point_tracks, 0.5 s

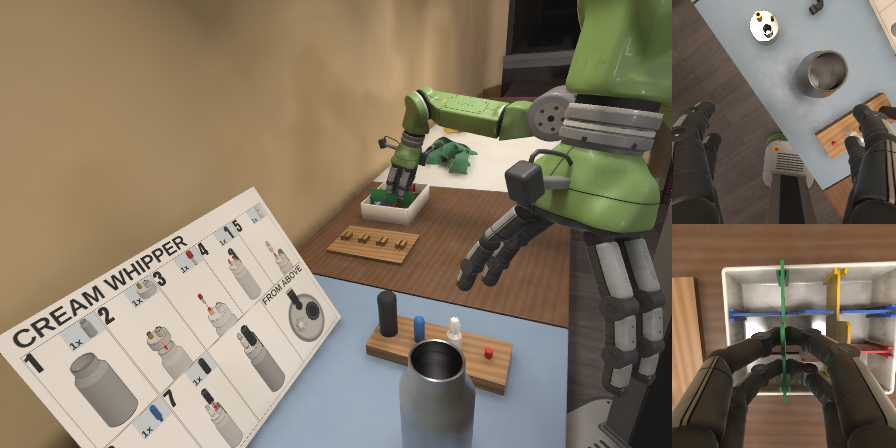R 175 -91 1119, -16 82 56, 49 -43 76, 0, tips 18 -6 146, 18 6 146, -18 6 145, -18 -6 146. L 182 81 347, -12 93 34, -45 -35 82, 126, tips 18 74 147, 18 -74 147, -18 -74 147, -18 74 147. Base. Camera 506, -11 -89 -45
0: (407.4, 152.6, 1.052)
1: (395.1, 192.3, 1.111)
2: (397.6, 189.8, 1.126)
3: (0.018, -0.006, 0.146)
4: (0.018, 0.006, 0.146)
5: (-0.018, 0.006, 0.145)
6: (-0.018, -0.006, 0.146)
10: (586.4, 183.5, 0.307)
11: (478.6, 276.2, 0.407)
12: (628.1, 369.0, 0.287)
13: (0.018, 0.074, 0.147)
14: (0.018, -0.074, 0.147)
15: (-0.018, -0.074, 0.147)
16: (-0.018, 0.074, 0.147)
base: (0.000, 0.000, 0.000)

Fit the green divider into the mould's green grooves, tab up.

0: (407.2, 156.8, 1.058)
1: (394.8, 196.1, 1.117)
2: (397.3, 193.5, 1.132)
3: (0.018, 0.019, 0.131)
4: (0.018, -0.031, 0.119)
5: (-0.018, -0.027, 0.122)
6: (-0.018, 0.025, 0.126)
10: (586.1, 183.5, 0.307)
11: (478.6, 276.2, 0.407)
12: (627.9, 368.9, 0.287)
